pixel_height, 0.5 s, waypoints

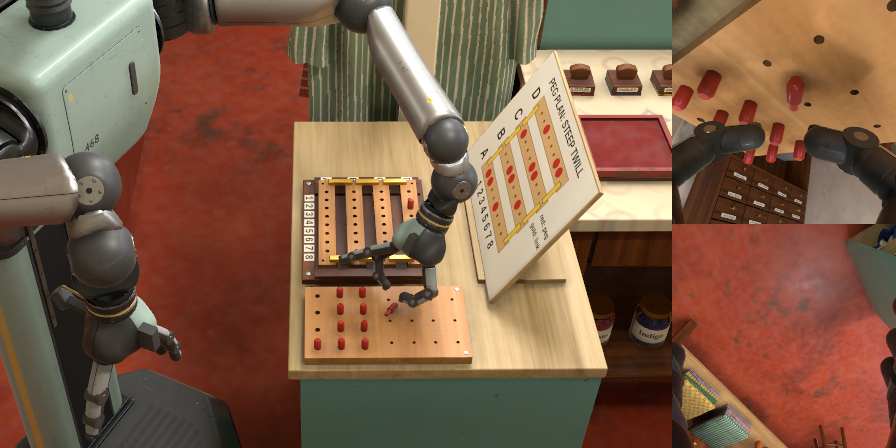R -254 1018 812, 0 100 0, 44 0 90, 126, tips 0 -75 145, 23 74 147, 0 74 147, -23 74 147. L 112 1262 1207, -40 87 -29, 76 14 -64, 22, tips 0 21 129, 23 -102 130, 0 -19 130, -23 -103 129. Base. Camera 1300, 1 67 74, 100 -1 0

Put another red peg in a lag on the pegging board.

R127384282t500500500i500500500m500500500r500500500 L391307005500500500499t500500500i500498499m500501500r500500500
